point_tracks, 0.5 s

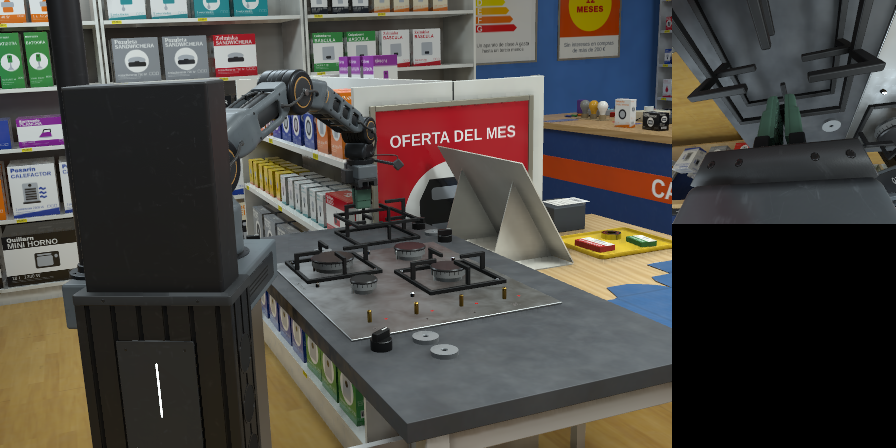R 67 -54 1922, 5 97 22, 36 19 -91, 7. Base. Camera 470, -5 -97 -22
0: (358.9, 156.1, 1.895)
1: (358.8, 201.4, 1.934)
2: (362.9, 203.1, 1.909)
base: (0.000, 0.000, 0.000)

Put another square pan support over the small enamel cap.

0: (358.1, 148.1, 1.864)
1: (358.6, 194.5, 1.899)
2: (361.4, 195.8, 1.881)
